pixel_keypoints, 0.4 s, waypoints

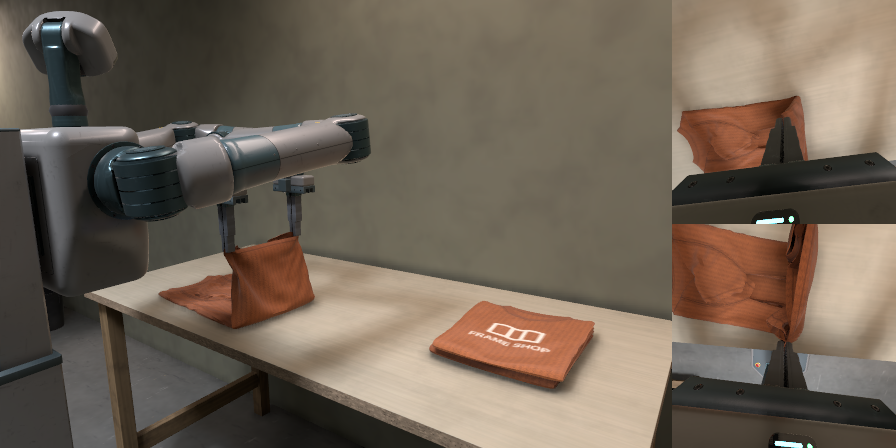R -278 60 1248, 3 98 19, 75 11 -66, 3. L -119 22 1418, 2 98 19, 74 11 -66, 2. Base. Camera 503, -3 -98 -19

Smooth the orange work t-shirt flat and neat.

R389465500391532498394534502 L457449500460510502457509498 B500612500
